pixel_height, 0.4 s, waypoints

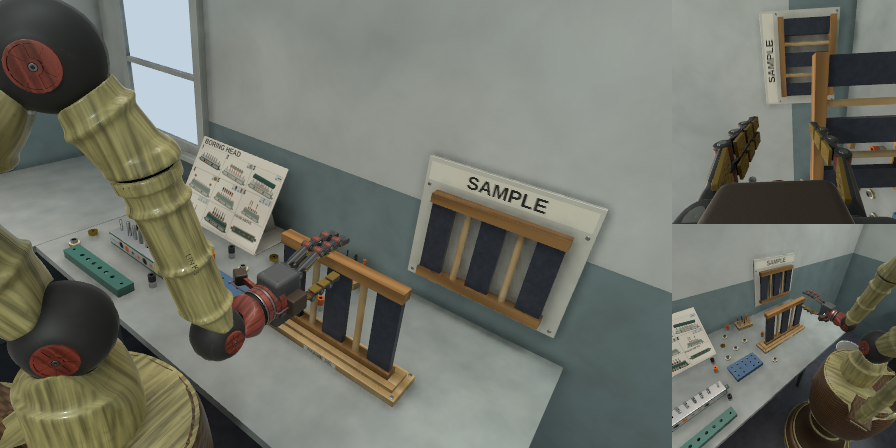R 35 477 725, 62 -1 78, 0 100 1, 80. Base. Camera 812, 4 48 88, 100 -9 0

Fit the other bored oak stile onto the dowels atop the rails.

done
